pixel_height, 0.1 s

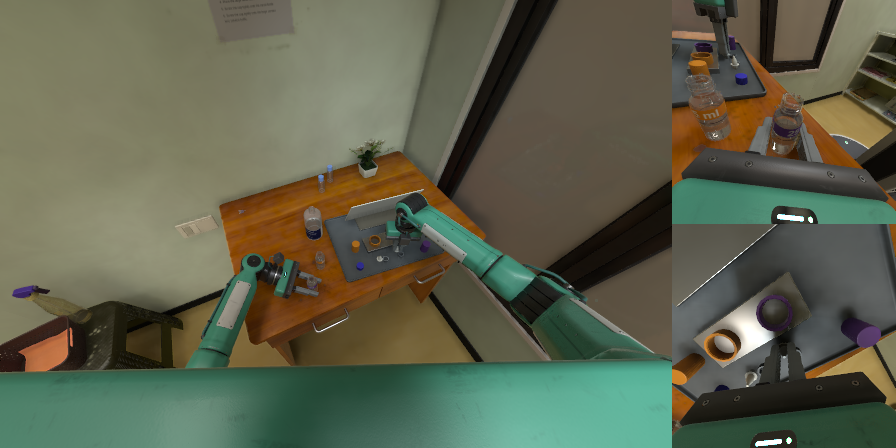R 220 746 479, 0 100 -1, 100 0 -5, 11. L -66 755 332, 93 34 -15, -16 1 -99, 35. Base. Head -1 52. Camera 776, 0 79 62, 100 0 0

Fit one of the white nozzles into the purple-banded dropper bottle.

R397246030500500500497 L315286021500500500495 B500500500
